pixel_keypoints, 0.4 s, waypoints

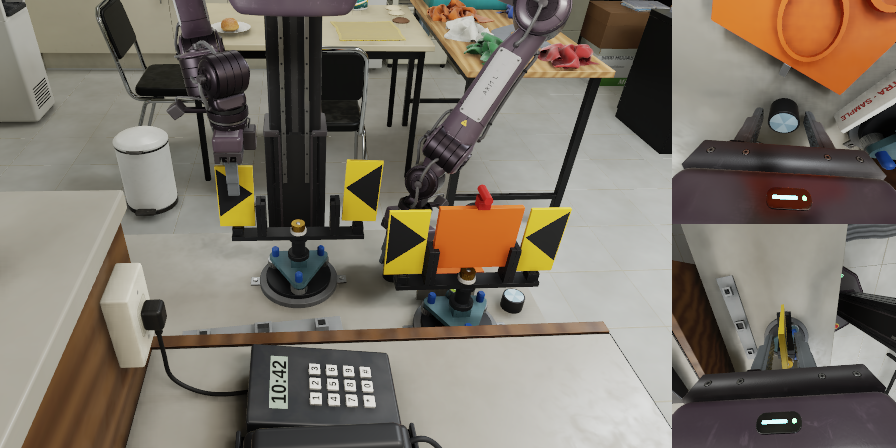R -188 -74 989, -3 81 59, -7 -59 81, 28. L 126 91 1147, -24 86 44, 56 50 -66, 58. Base. Camera 764, 3 -81 -58

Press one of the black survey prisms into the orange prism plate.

R394350500 L574490499569578498546548499 B500500500
